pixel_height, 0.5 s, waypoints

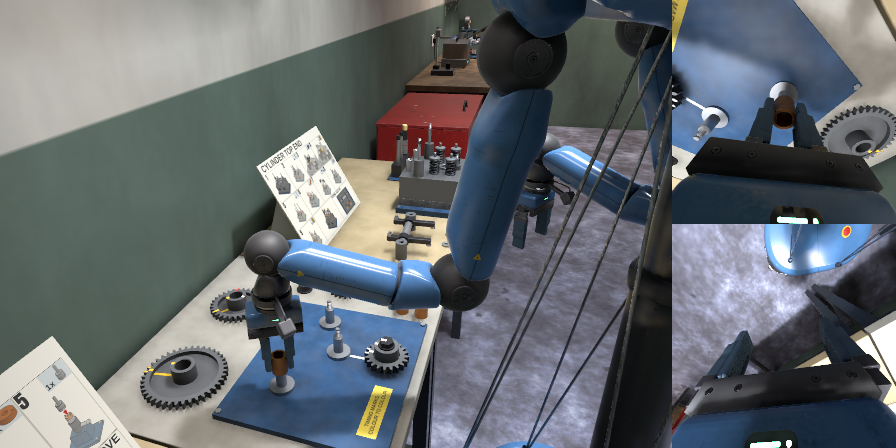R 461 589 1123, 0 100 0, -76 0 -65, 94. L -127 621 728, 0 100 0, -98 0 -18, 29. Base. Camera 697, -2 43 90, 100 4 0

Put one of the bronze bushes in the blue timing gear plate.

R529235108500500500500 L280373044500500500490 B500500500
